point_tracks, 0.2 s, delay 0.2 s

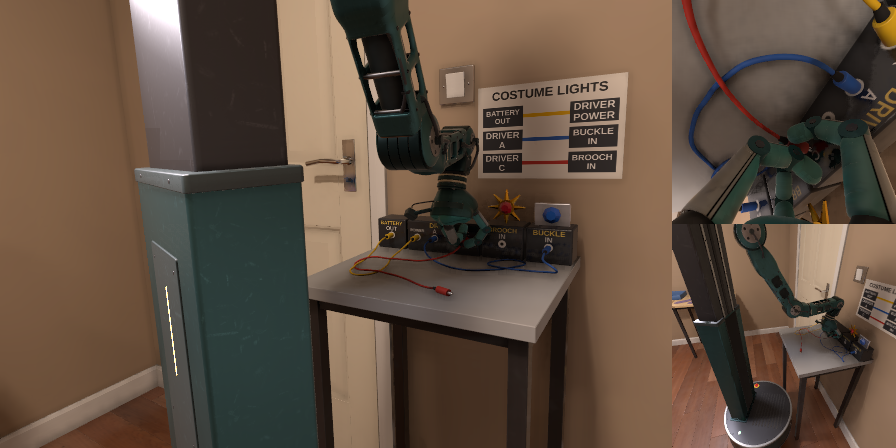R 283 58 1020, 29 83 48, 53 -56 63, 21, tips 0 29 106, 12 7 133, -12 7 133. Base. Camera 273, -5 -98 -18
0: (451.9, 203.4, 0.963)
1: (457.7, 254.2, 1.007)
2: (464.2, 243.3, 1.033)
3: (0.000, 0.029, 0.106)
4: (0.012, 0.007, 0.133)
5: (-0.012, 0.007, 0.133)
base: (0.000, 0.000, 0.000)

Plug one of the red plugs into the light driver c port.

0: (454.3, 201.6, 0.975)
1: (461.3, 249.5, 1.025)
2: (465.3, 242.8, 1.041)
3: (0.000, 0.028, 0.104)
4: (0.001, 0.001, 0.126)
5: (-0.002, 0.002, 0.127)
